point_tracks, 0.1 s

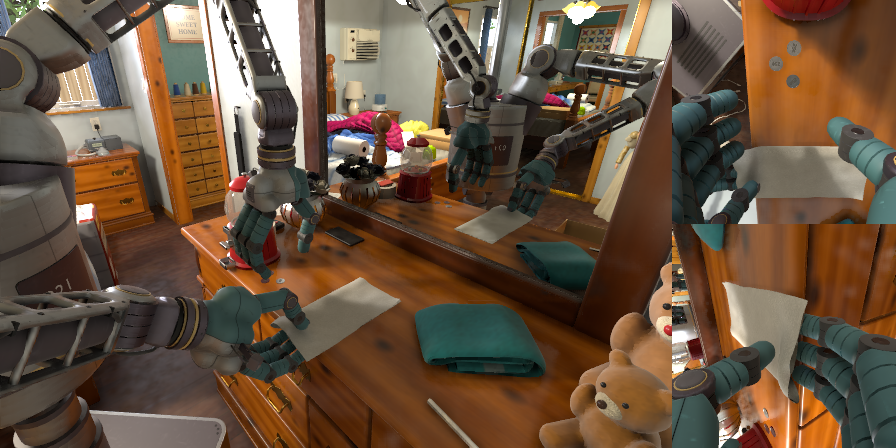R -92 236 778, 63 29 72, -42 91 1, 21, tips 0 -26 231, 37 23 235, 0 23 234, -37 24 234. L -139 73 910, -3 89 46, 75 -28 60, 109, tips 0 70 232, 37 -67 234, 0 -68 235, -37 -67 235. Camera 562, -1 -91 -42
0: (247.5, 328.3, 0.691)
1: (296.2, 323.9, 0.778)
2: (288.2, 341.1, 0.778)
3: (0.000, -0.026, 0.231)
4: (0.037, 0.023, 0.235)
5: (0.000, 0.023, 0.234)
6: (-0.037, 0.024, 0.234)
10: (278.1, 208.7, 0.855)
11: (300.7, 243.7, 0.949)
12: (257.4, 260.6, 0.872)
13: (0.000, 0.070, 0.232)
14: (0.037, -0.067, 0.234)
15: (0.000, -0.068, 0.235)
16: (-0.037, -0.067, 0.235)

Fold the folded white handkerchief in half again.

0: (245.5, 325.6, 0.685)
1: (294.5, 322.3, 0.772)
2: (287.3, 337.8, 0.772)
3: (0.000, -0.025, 0.231)
4: (0.037, 0.022, 0.234)
5: (0.000, 0.022, 0.234)
6: (-0.037, 0.023, 0.234)
10: (278.0, 208.7, 0.855)
11: (300.8, 243.6, 0.949)
12: (257.2, 260.7, 0.872)
